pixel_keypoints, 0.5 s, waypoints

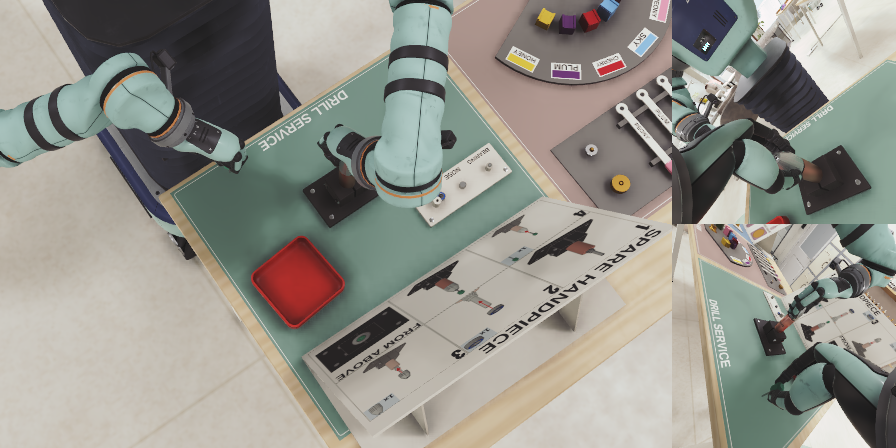R -150 -85 1237, 4 31 95, 93 33 -15, 2, tips 13 29 104, 13 49 105, 6 38 53. L 17 -81 1208, -1 30 95, 75 63 -19, 17, tips 13 -24 104, 20 -54 106, 6 -54 105. Base. Camera 1234, 1 -30 -95

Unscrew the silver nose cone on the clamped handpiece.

R377353500386404500398410500t500507498i501492497 L512355500519409503502407498t501482494i498510497m499508497
